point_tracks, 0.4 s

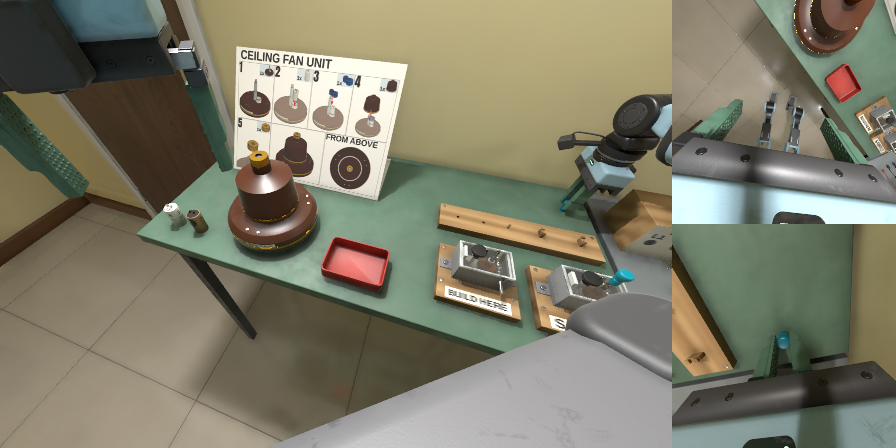R 555 -52 594, 1 66 75, 33 -71 63, 17. L -161 -50 217, 0 66 75, 95 -22 20, 110. Base. Camera 440, 0 -66 -75
0: (610.0, 158.0, 0.505)
1: (570.8, 206.5, 0.583)
2: (566.8, 196.2, 0.606)
10: (16.7, -31.3, 0.127)
11: (226.8, 152.8, 0.230)
12: (61.3, 179.9, 0.204)
base: (0.000, 0.000, 0.000)

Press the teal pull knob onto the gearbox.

0: (617.2, 150.4, 0.487)
1: (574.8, 199.1, 0.570)
2: (572.4, 193.4, 0.583)
